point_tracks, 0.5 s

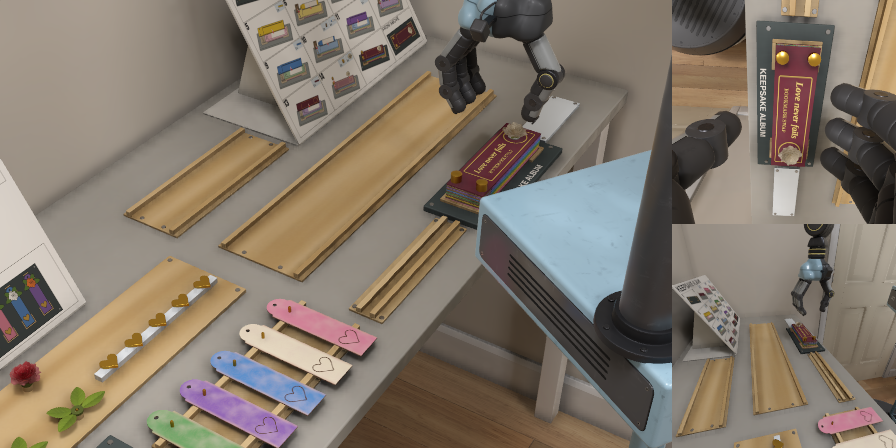R 222 -172 1384, 1 81 59, -84 -31 44, 69, tips 0 -48 176, 30 45 178, 0 45 178, -30 45 178. Camera 853, -1 -80 -60
0: (505.7, 14.8, 1.314)
1: (528.1, 105.2, 1.365)
2: (468.4, 88.2, 1.404)
3: (0.000, -0.048, 0.176)
4: (0.030, 0.045, 0.178)
5: (0.000, 0.045, 0.178)
6: (-0.030, 0.045, 0.178)

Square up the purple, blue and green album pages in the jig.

done
